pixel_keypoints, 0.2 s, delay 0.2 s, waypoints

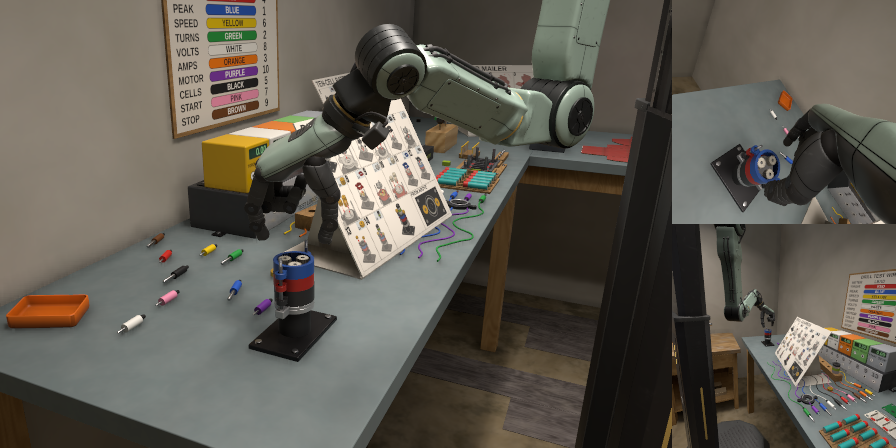R -59 9 803, 0 87 49, -99 -5 9, 44, tips 20 13 149, 20 99 150, 8 53 89, -14 48 80. Base. Camera 443, 1 -94 -34

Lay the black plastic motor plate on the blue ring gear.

R453382498478505499436502498t500500500i500500500m500500500r500500500 B501500500
